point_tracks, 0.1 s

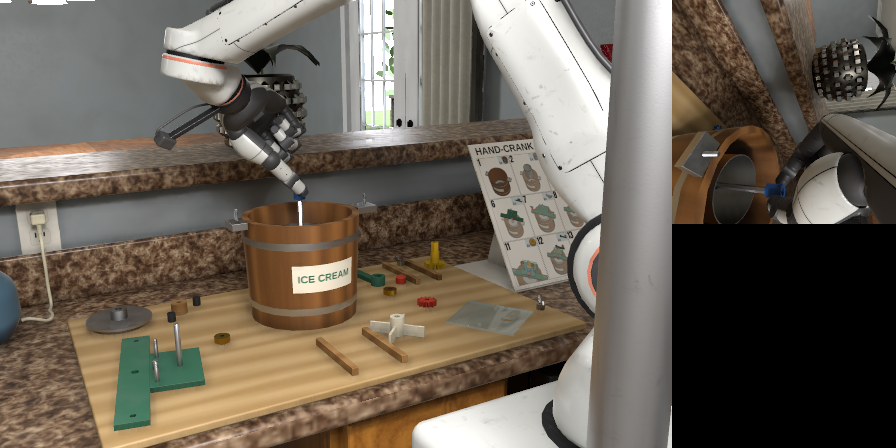R -67 -67 1103, 64 70 31, -19 -25 95, 4, tips 22 49 176, 22 83 178, 10 64 89, -15 61 79, -31 59 72. Base. Camera 430, -3 -97 -24
0: (245.8, 129.9, 1.066)
1: (296.1, 184.5, 1.092)
2: (294.2, 181.8, 1.115)
3: (0.022, 0.049, 0.176)
4: (0.022, 0.083, 0.178)
5: (0.010, 0.064, 0.089)
6: (-0.015, 0.061, 0.079)
7: (-0.031, 0.059, 0.072)
base: (0.000, 0.000, 0.000)

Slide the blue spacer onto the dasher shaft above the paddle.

0: (246.1, 133.7, 1.067)
1: (296.2, 187.9, 1.095)
2: (294.6, 185.6, 1.114)
3: (0.023, 0.060, 0.173)
4: (0.024, 0.071, 0.174)
5: (0.009, 0.064, 0.089)
7: (-0.030, 0.059, 0.072)
